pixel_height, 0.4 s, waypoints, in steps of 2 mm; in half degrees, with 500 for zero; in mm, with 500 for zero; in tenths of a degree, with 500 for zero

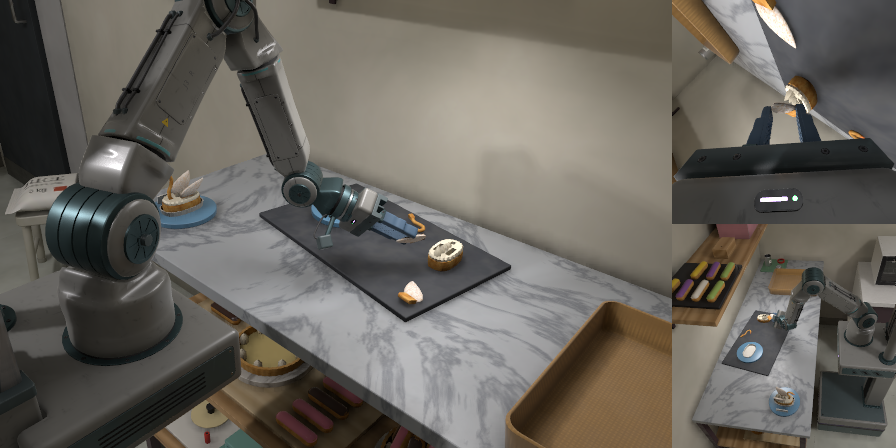R 147 540 971, 90 44 -4, -32 71 63, 30. Base. Camera 1454, 1 47 88, 100 -2 0

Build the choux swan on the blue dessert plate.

R412227462463477493499 B500500500
